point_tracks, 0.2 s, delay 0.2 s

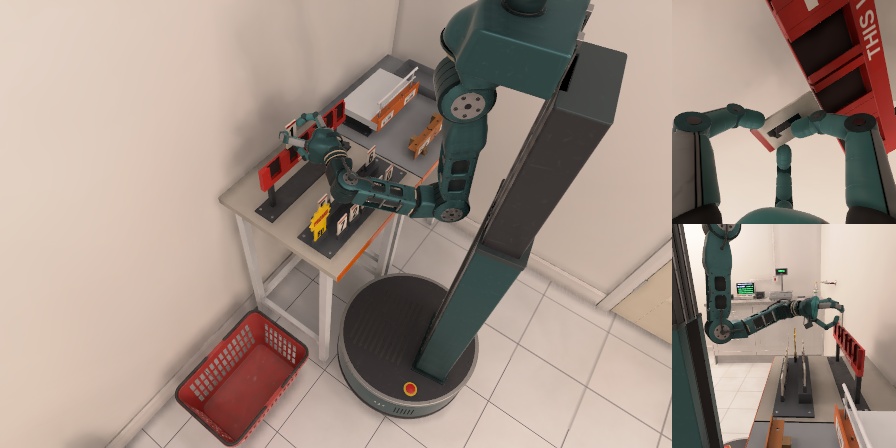R -123 -244 1222, -78 -40 48, -49 87 -7, 36, tips 0 -33 137, 15 9 132, -25 14 137. Base. Camera 1086, 3 -59 -81
0: (323.8, 146.1, 1.165)
1: (294.3, 122.8, 1.224)
2: (284.0, 140.8, 1.220)
3: (0.000, -0.033, 0.137)
4: (0.015, 0.009, 0.132)
5: (-0.025, 0.014, 0.137)
base: (0.000, 0.000, 0.000)

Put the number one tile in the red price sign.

0: (323.8, 148.7, 1.172)
1: (293.2, 127.8, 1.231)
2: (285.6, 140.9, 1.228)
3: (0.000, -0.025, 0.133)
5: (-0.017, 0.005, 0.132)
